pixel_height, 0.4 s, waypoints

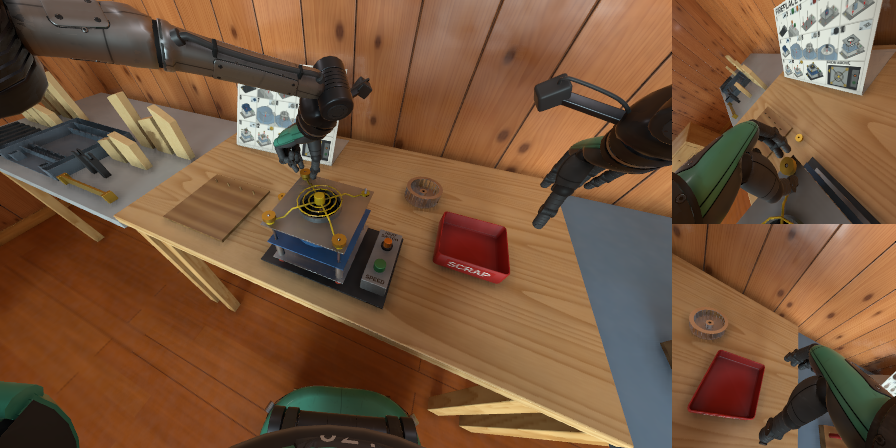R 348 260 274, 0 100 0, 63 0 78, 96, tips 15 -12 123, 21 106 124, 4 106 125, -13 107 122, -28 104 102. L -75 311 440, 0 100 1, 75 1 -66, 33, tips 15 -22 124, 24 -71 125, 6 -71 125, -10 -40 65, -22 -39 57. Base. Head 4 41. Camera 480, -1 75 66, 100 1 0

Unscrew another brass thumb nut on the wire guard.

R545199221500500500500 L305169168500600501501t500500500i500500500m500500500r500500501l500500503 B500500500
